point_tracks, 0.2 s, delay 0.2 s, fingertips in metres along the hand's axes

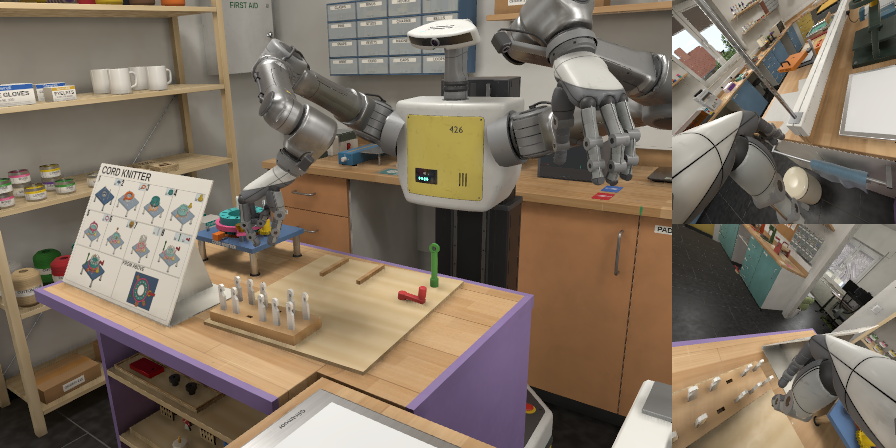R -142 29 1126, 5 96 29, -100 3 8, 4, tips 16 36 134, 17 65 135, 7 47 80, -11 43 71. L 324 -80 768, 5 95 30, -14 -29 95, 104, tips 9 10 133, 25 -112 135, 7 -113 135, -11 -113 131. Base. Camera 1362, -5 -95 -30
0: (257.2, 178.0, 1.092)
1: (268.7, 237.8, 1.125)
2: (256.7, 238.1, 1.127)
3 thumb: (0.016, 0.036, 0.134)
4 index: (0.017, 0.065, 0.135)
5 middle: (0.007, 0.047, 0.080)
6 ring: (-0.011, 0.043, 0.071)
10: (584.0, 70.7, 0.732)
11: (553.8, 155.2, 0.827)
12: (604.3, 172.7, 0.709)
13 thumb: (0.009, 0.010, 0.133)
14 index: (0.025, -0.112, 0.135)
15 middle: (0.007, -0.113, 0.135)
16 ring: (-0.011, -0.113, 0.131)
base: (0.000, 0.000, 0.000)

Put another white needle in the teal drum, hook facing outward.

0: (264.7, 206.3, 1.024)
1: (274.4, 268.0, 1.063)
2: (263.1, 271.1, 1.049)
3 thumb: (0.016, 0.037, 0.134)
10: (583.8, 70.8, 0.732)
11: (553.7, 155.3, 0.827)
12: (604.1, 172.8, 0.709)
